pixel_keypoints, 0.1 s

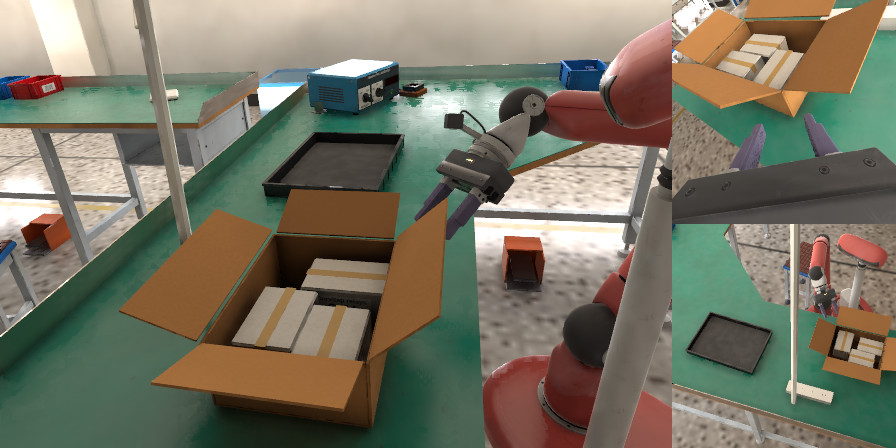R 153 -1 748, -63 78 -3, -43 -32 85, 54. Camera 475, -7 -88 -47

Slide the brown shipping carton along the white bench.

R633447523596541521572519505
